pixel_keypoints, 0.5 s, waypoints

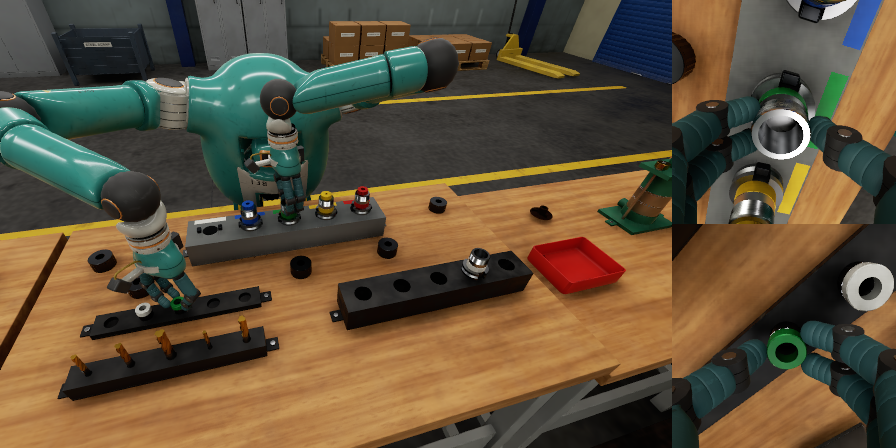R -296 143 615, -3 77 63, -92 -27 29, 21, tips 0 -19 146, 12 19 146, -12 19 147. L -110 -48 756, -2 78 63, -47 -57 68, 28, tips 0 23 145, 12 -23 146, -12 -22 147. Base. Camera 549, 3 -78 -63

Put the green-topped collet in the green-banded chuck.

R322544500346615504337609495t500513496i500491497m500491497 L449381474447445483459465471t500508500i500494500m500492500 B500500500
